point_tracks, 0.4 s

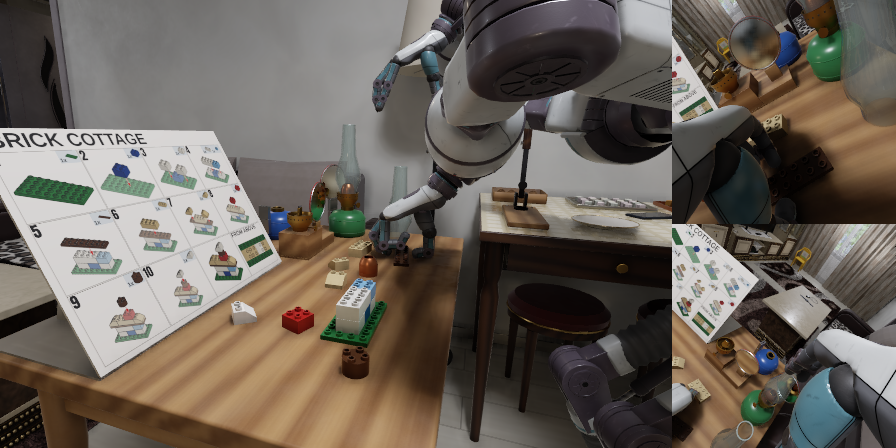R 177 -289 937, -1 97 23, -100 -3 8, 119, tips 21 -14 152, 30 130 154, 6 130 155. L 144 74 859, -2 97 23, 98 6 -18, 25, tips 24 -27 133, 25 -90 134, 8 -54 92. Camera 1024, 1 -97 -23
0: (411.4, 49.1, 0.910)
1: (438.0, 103.0, 0.932)
2: (379.5, 102.6, 0.943)
3: (0.021, -0.014, 0.152)
4: (0.030, 0.130, 0.154)
5: (0.006, 0.130, 0.155)
10: (403.8, 203.0, 0.832)
11: (410.9, 257.6, 0.855)
12: (390.3, 256.0, 0.863)
13: (0.024, -0.027, 0.133)
14: (0.025, -0.090, 0.134)
15: (0.008, -0.054, 0.092)

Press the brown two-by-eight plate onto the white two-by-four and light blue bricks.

0: (411.2, 49.5, 0.910)
1: (437.9, 103.3, 0.932)
2: (379.4, 103.0, 0.943)
10: (403.8, 203.6, 0.832)
11: (409.6, 258.0, 0.856)
12: (391.9, 256.7, 0.863)
13: (0.024, -0.032, 0.134)
14: (0.025, -0.086, 0.135)
15: (0.009, -0.054, 0.092)
